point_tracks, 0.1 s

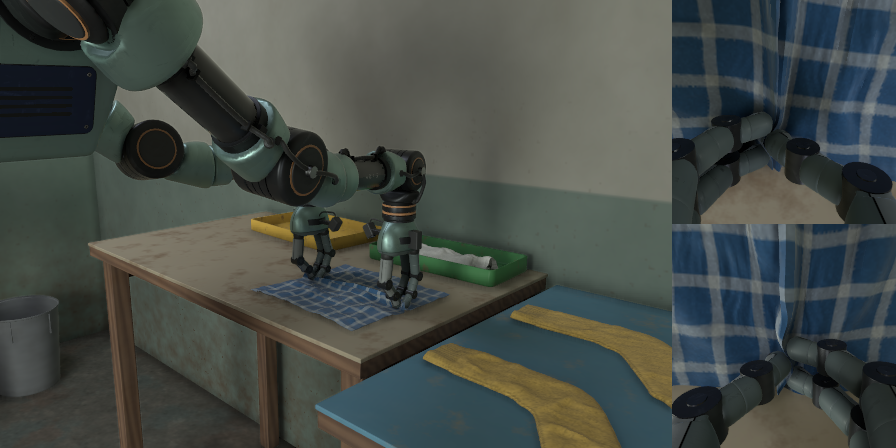R 111 135 1064, 1 98 22, 71 -16 69, 0, tips 0 -4 146, 12 10 145, -12 8 147. L -53 103 1218, 1 98 22, -71 16 -69, 0, tips 0 -3 142, 12 -15 145, -12 -16 144. Base. Camera 382, 0 -98 -22
0: (397.8, 233.4, 1.038)
1: (393.2, 299.4, 1.057)
2: (400.3, 296.7, 1.071)
3: (0.000, -0.004, 0.146)
4: (0.012, 0.010, 0.145)
5: (-0.012, 0.008, 0.147)
10: (308.6, 216.2, 1.192)
11: (305.9, 274.2, 1.211)
12: (313.1, 272.1, 1.225)
13: (0.000, -0.003, 0.142)
14: (0.012, -0.015, 0.145)
15: (-0.012, -0.016, 0.144)
base: (0.000, 0.000, 0.000)

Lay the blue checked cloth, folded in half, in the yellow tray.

0: (398.0, 225.0, 1.033)
1: (393.2, 291.6, 1.052)
2: (400.3, 288.9, 1.066)
3: (0.000, 0.014, 0.136)
4: (0.012, 0.001, 0.141)
5: (-0.012, -0.007, 0.140)
10: (308.7, 207.7, 1.189)
11: (305.5, 266.0, 1.207)
12: (312.7, 264.1, 1.221)
13: (0.000, -0.012, 0.136)
14: (0.012, -0.005, 0.142)
15: (-0.012, -0.010, 0.142)
